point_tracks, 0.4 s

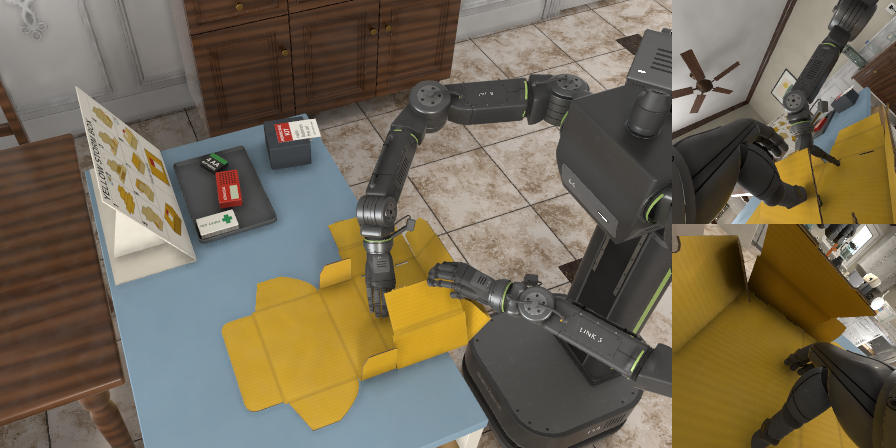R 109 158 1485, 0 65 76, 11 76 -64, 81, tips 13 -11 103, 18 89 104, 4 90 105, -10 90 102, -24 88 86. L 223 123 1352, -55 27 79, 66 72 21, 49, tips 13 -9 105, 18 -69 105, 3 -70 105, -10 -70 102, -23 -72 92. Base. Camera 2046, -1 -67 -74
0: (387.0, 261.3, 1.393)
1: (380.3, 275.2, 1.517)
2: (387.2, 312.3, 1.452)
3: (0.013, -0.011, 0.103)
4: (0.018, 0.089, 0.104)
5: (0.004, 0.090, 0.105)
6: (-0.010, 0.090, 0.102)
7: (-0.024, 0.088, 0.086)
10: (486.8, 270.1, 1.257)
11: (454.6, 294.5, 1.359)
12: (433.5, 271.1, 1.345)
13: (0.013, -0.009, 0.105)
14: (0.018, -0.069, 0.105)
15: (0.003, -0.070, 0.105)
16: (-0.010, -0.070, 0.102)
17: (-0.023, -0.072, 0.092)
base: (0.000, 0.000, 0.000)

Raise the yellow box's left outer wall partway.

0: (388.1, 261.8, 1.392)
1: (381.7, 274.1, 1.516)
2: (388.3, 310.5, 1.458)
3: (0.013, -0.005, 0.104)
4: (0.018, 0.084, 0.105)
5: (0.004, 0.083, 0.105)
6: (-0.010, 0.087, 0.102)
7: (-0.024, 0.086, 0.087)
10: (488.6, 272.1, 1.248)
11: (458.1, 298.4, 1.351)
12: (433.5, 271.5, 1.335)
13: (0.014, 0.000, 0.104)
14: (0.018, -0.075, 0.105)
15: (0.003, -0.076, 0.105)
16: (-0.010, -0.076, 0.102)
17: (-0.023, -0.077, 0.091)
